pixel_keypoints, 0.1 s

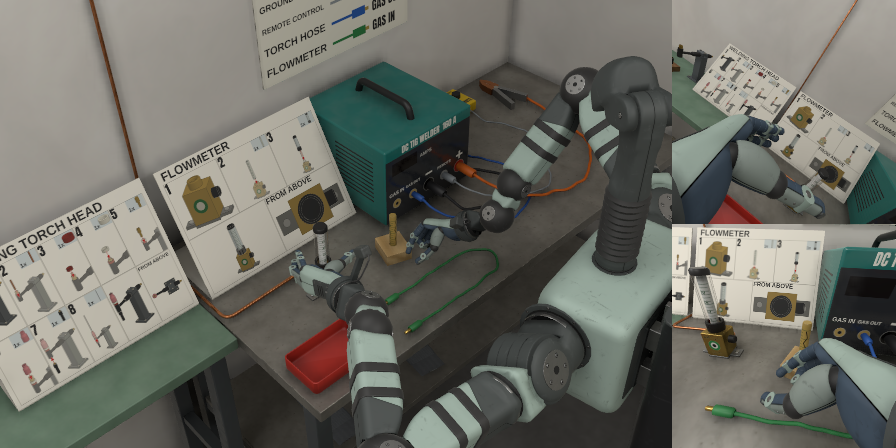R 168 64 1834, -59 78 21, -47 -54 70, 14, tips 13 21 105, 13 58 106, 5 36 62, -8 33 55. L -19 56 1526, 16 -45 88, 98 -6 -21, 81, tips 13 10 103, 18 -89 104, 3 -89 105, -11 -90 102. Base. Camera 1322, -6 -76 -65

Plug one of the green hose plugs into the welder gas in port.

R603485499575560497567550494t500499500i500500500r500500500 L476598500 B500500500
